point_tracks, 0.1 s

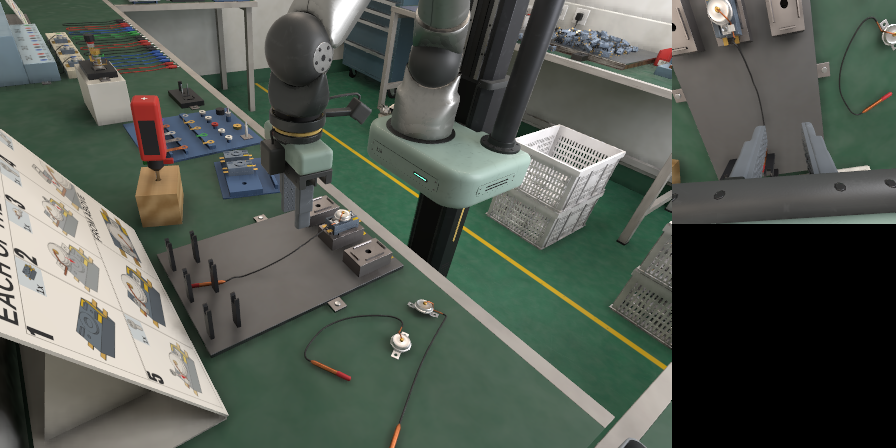R -59 -19 606, -8 80 60, 50 55 -67, 35. Base. Camera 503, 8 -80 -60
0: (296.2, 133.6, 0.534)
1: (286.3, 200.4, 0.624)
2: (302.8, 220.4, 0.588)
base: (0.000, 0.000, 0.000)

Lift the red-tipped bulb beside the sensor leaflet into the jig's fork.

0: (261.8, 147.3, 0.539)
1: (259.5, 214.8, 0.624)
2: (267.6, 229.4, 0.597)
